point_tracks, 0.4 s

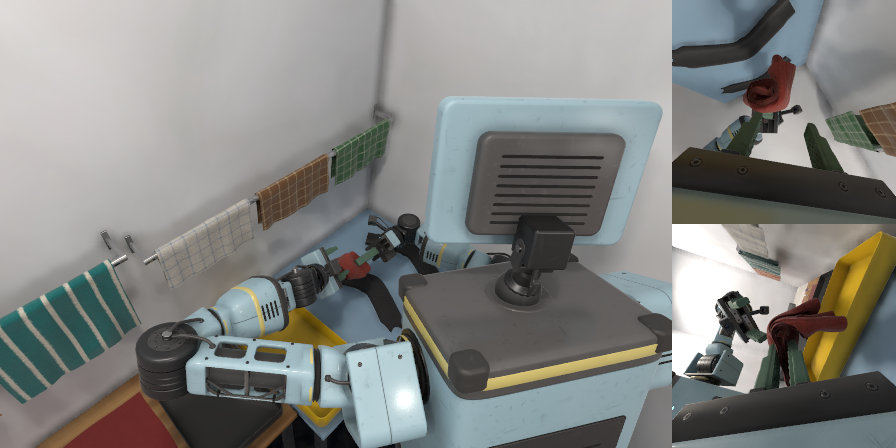R 63 108 1178, -75 45 -48, -34 35 87, 12. L 6 99 1102, 42 -20 88, -45 -89 1, 58. Base. Camera 1099, 2 -72 -70
0: (386.9, 241.3, 1.235)
1: (359.6, 259.9, 1.164)
2: (355.1, 263.0, 1.192)
10: (316.5, 274.9, 0.996)
11: (330.8, 247.5, 1.103)
12: (344.0, 273.8, 1.102)
base: (0.000, 0.000, 0.000)

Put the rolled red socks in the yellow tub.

0: (385.6, 244.8, 1.244)
1: (358.0, 263.4, 1.175)
2: (353.9, 265.9, 1.201)
10: (317.6, 272.2, 0.998)
11: (328.4, 250.1, 1.113)
12: (347.7, 272.1, 1.099)
